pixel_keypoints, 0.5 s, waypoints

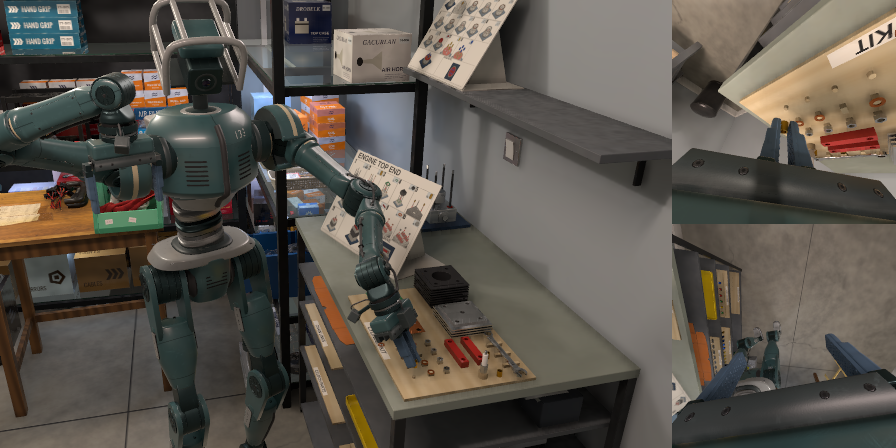R -400 -45 1166, -1 92 40, -82 22 -53, 110. L 166 294 1315, 42 90 8, 55 -33 77, 11. Base. Camera 842, 1 -92 -40

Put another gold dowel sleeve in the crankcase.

L552627500577696498572705502 B457522503
